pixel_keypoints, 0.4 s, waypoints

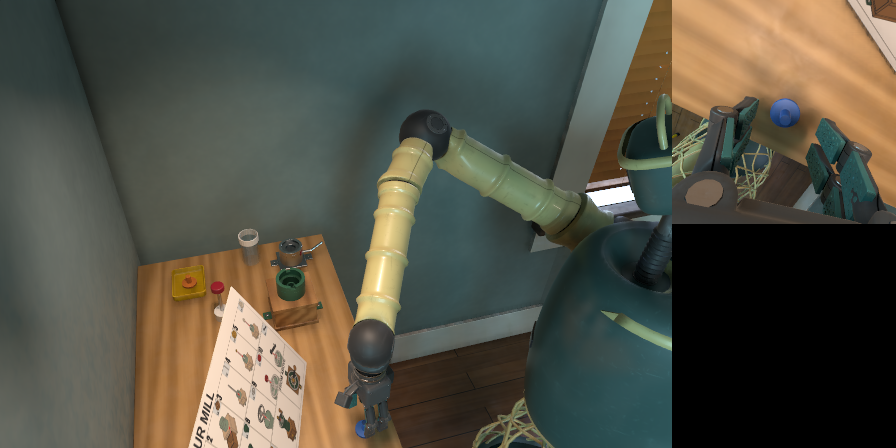R 65 395 1130, 0 77 64, -46 -57 68, 64. Base. Camera 1099, 0 -77 -64

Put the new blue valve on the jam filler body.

R532731502539806502520758501
